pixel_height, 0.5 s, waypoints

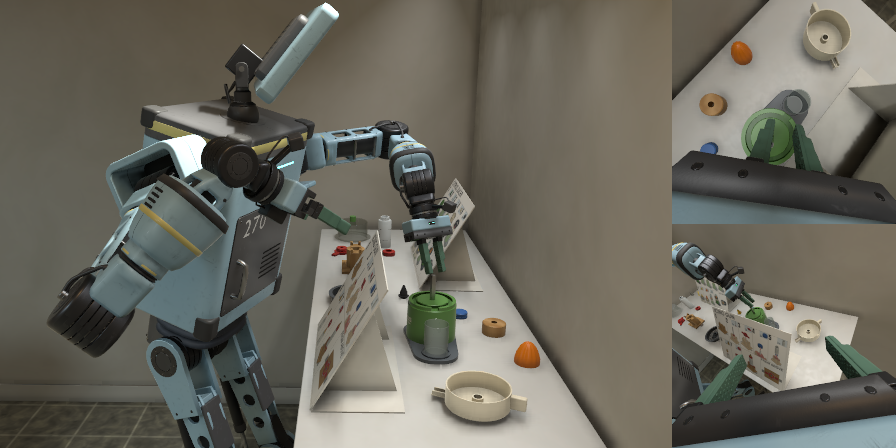R -23 290 1090, 67 56 49, 59 0 -81, 110. L 241 514 1482, 18 91 -38, -89 -1 -45, 26. Base. Camera 714, 0 26 96, 100 -1 0

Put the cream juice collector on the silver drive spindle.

R321218424 L441315152500533500500 B500500500
